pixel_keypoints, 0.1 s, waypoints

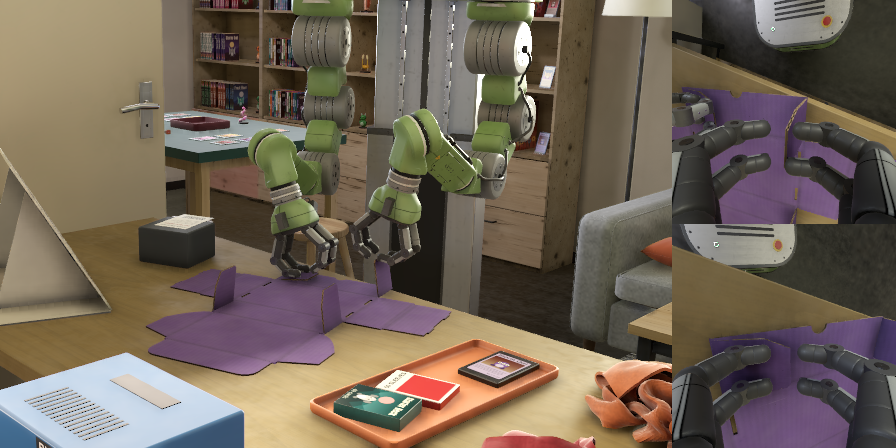R -48 98 1736, 30 95 6, 84 -23 -49, 23, tips 18 -19 131, 18 20 130, -18 20 131, -18 -19 131. L 81 68 1662, -26 91 34, 86 37 -35, 19, tips 18 15 128, 18 -20 131, -18 -20 131, -18 9 126. Base. Camera 1283, 2 -97 -24

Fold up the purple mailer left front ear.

R456492502466581502486574500t500498502i500500500m500500500r500498501 L553476508540566510521549510t500505502i500500500m500500500r500511508 B501500500
